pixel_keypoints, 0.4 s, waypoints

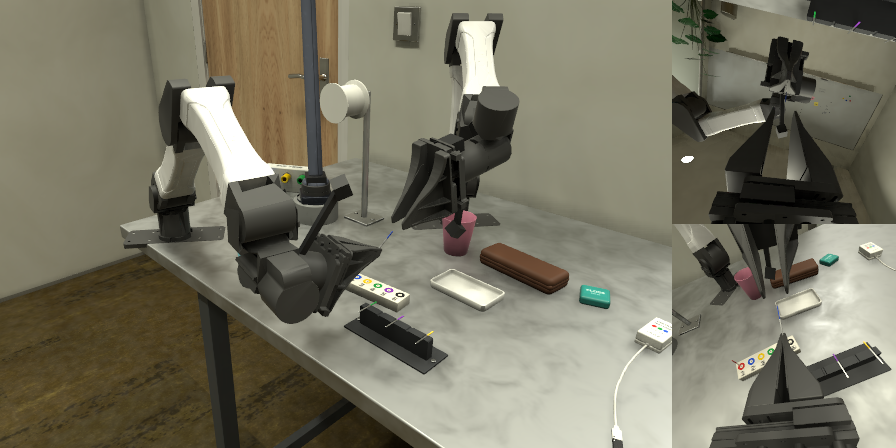R 56 40 747, 78 14 61, 52 40 -76, 0. L 99 -6 752, -84 42 -36, 52 40 -76, 22. Camera 453, 0 -91 -40

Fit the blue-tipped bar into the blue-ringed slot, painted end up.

L616462500565521501547503501
